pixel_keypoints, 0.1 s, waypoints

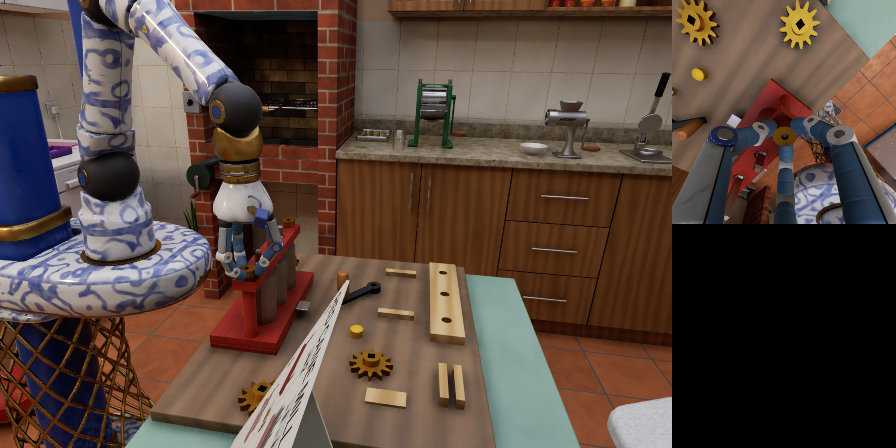R -144 71 730, 0 94 35, -100 -2 4, 20, tips 0 -18 146, 17 7 146, -14 11 146. Base. Camera 496, 1 -94 -35

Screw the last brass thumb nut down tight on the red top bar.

R406459502419564501403562503t501523487i467489478m526478479 B499499501
